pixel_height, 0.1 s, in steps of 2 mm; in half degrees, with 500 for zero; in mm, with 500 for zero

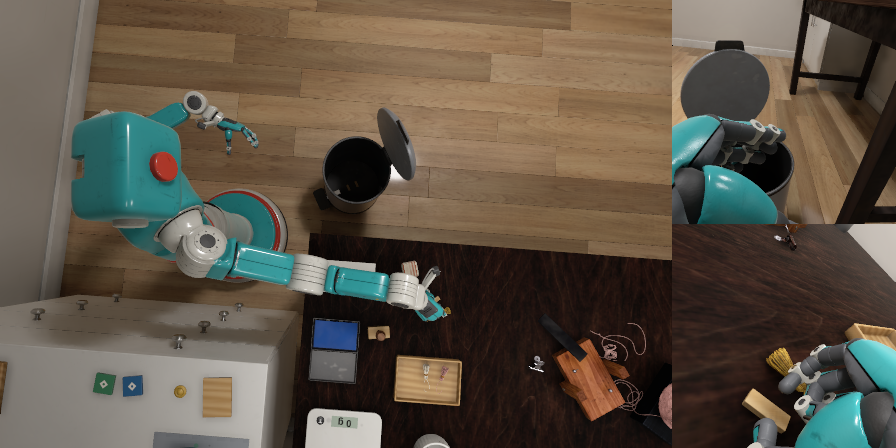R 235 868 -112, 31 94 15, 60 -7 -80, 10, tips 11 17 72, 11 45 73, 4 29 49, -6 27 43, -14 26 39. L -258 998 289, 23 48 -85, -97 4 -24, 63, tips 10 8 81, 14 -69 82, 3 -70 83, -8 -70 80, -19 -69 68. Camera 1639, 0 100 8, 100 0 0

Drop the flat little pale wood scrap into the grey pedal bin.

R433299383500500500501t500500500i500501500m500500500r500500500l500500500 L241148321500500500500
